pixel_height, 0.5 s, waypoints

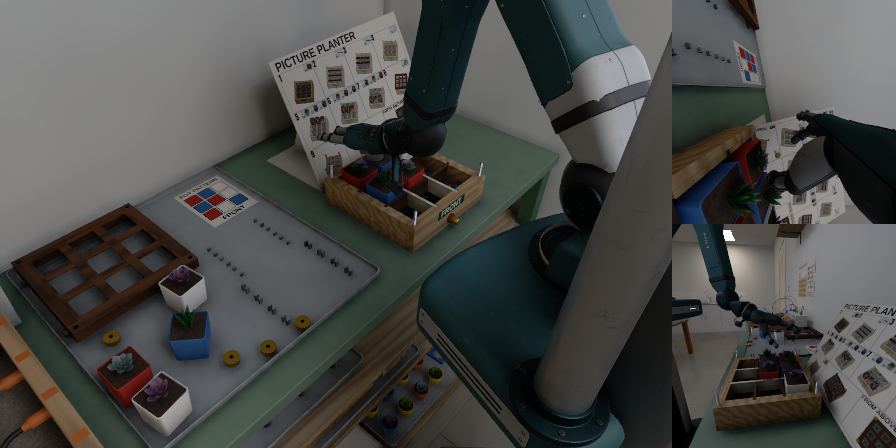R 56 598 918, 12 79 60, -87 -21 45, 82, tips 15 30 124, 27 143 97, 4 111 125. Base. Camera 730, -1 65 76, 100 1 0

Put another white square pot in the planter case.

R364155131500500500501t500499500i500500500m500500500 B466497600
